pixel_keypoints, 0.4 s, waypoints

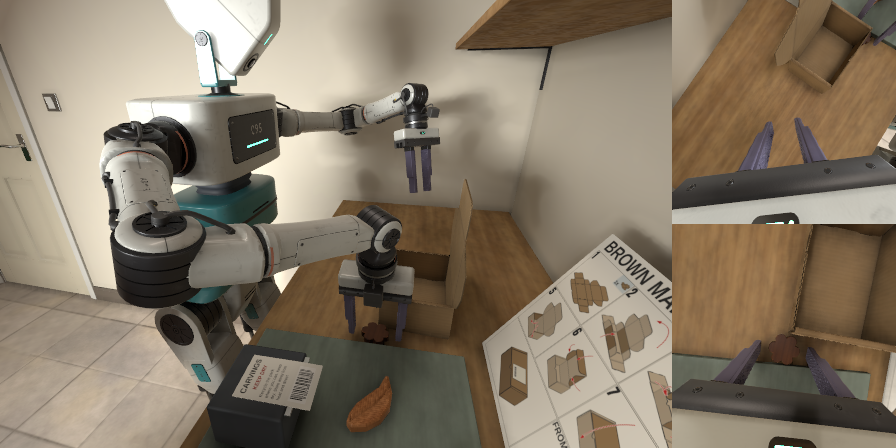R 80 216 661, 6 80 59, 97 9 -22, 84. L 245 -105 937, 10 98 14, -89 15 -43, 40. Base. Camera 493, -1 -91 -41

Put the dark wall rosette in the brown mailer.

R539600506519655501557664510 L580382500 B500500500
